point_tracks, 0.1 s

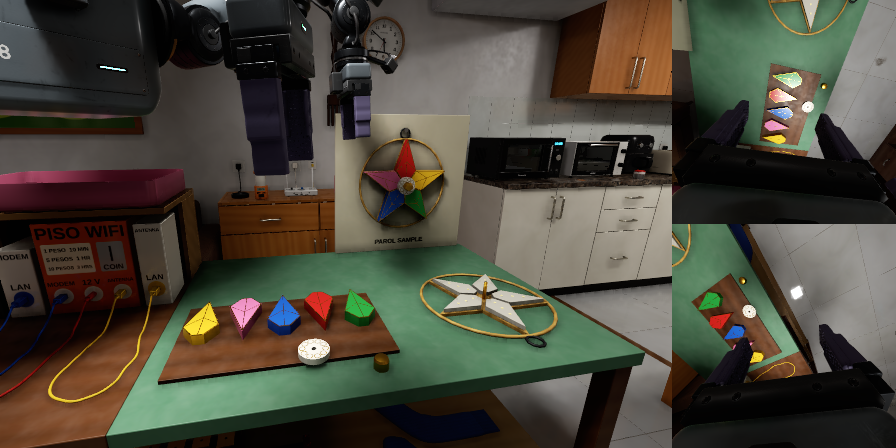R -48 -69 315, 5 95 31, -13 31 -94, 94. L 40 -190 664, 6 97 23, 21 21 -95, 94. Base. Camera 396, 0 -96 -27
0: (273.4, 13.4, 0.279)
1: (300.1, 148.1, 0.369)
2: (268.1, 160.4, 0.262)
10: (351.3, 69.3, 0.637)
11: (362.5, 129.7, 0.610)
12: (347.5, 133.2, 0.719)
base: (0.000, 0.000, 0.000)

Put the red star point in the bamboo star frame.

0: (274.0, 14.0, 0.279)
1: (300.4, 148.4, 0.369)
2: (268.5, 160.7, 0.262)
10: (351.3, 69.2, 0.637)
11: (362.5, 129.6, 0.610)
12: (347.6, 133.2, 0.719)
base: (-0.032, 0.034, -0.129)
